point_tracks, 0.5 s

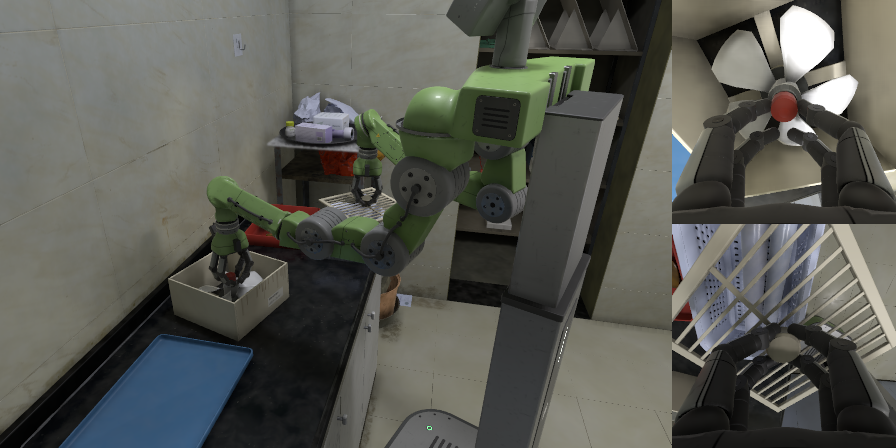R 101 -79 1531, 0 90 43, 99 4 -9, 6, tips 20 -10 145, 18 12 145, -18 8 145, -18 -10 145. L -282 150 1274, 0 90 43, 74 -29 60, 24, tips 19 20 147, 18 -20 147, -18 -12 144, -18 12 144. Base. Camera 788, 0 -90 -43
0: (366.7, 164.5, 1.479)
1: (361.7, 199.1, 1.532)
2: (369.6, 199.4, 1.530)
3: (0.020, -0.010, 0.145)
4: (0.018, 0.012, 0.145)
5: (-0.018, 0.008, 0.145)
6: (-0.018, -0.010, 0.145)
10: (228.1, 238.6, 1.223)
11: (239.5, 274.5, 1.288)
12: (225.3, 280.3, 1.261)
13: (0.019, 0.020, 0.147)
14: (0.018, -0.020, 0.147)
15: (-0.018, -0.012, 0.144)
16: (-0.018, 0.012, 0.144)
base: (0.000, 0.000, 0.000)

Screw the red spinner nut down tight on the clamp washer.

0: (366.7, 164.4, 1.479)
1: (362.6, 199.0, 1.532)
2: (368.6, 199.2, 1.530)
3: (0.015, 0.014, 0.132)
4: (0.023, -0.029, 0.114)
5: (-0.013, -0.028, 0.117)
6: (-0.012, 0.026, 0.121)
10: (230.3, 237.6, 1.228)
11: (240.1, 271.5, 1.302)
12: (228.9, 281.0, 1.258)
13: (0.019, 0.026, 0.147)
14: (0.018, -0.026, 0.147)
15: (-0.018, -0.019, 0.145)
16: (-0.018, 0.019, 0.145)
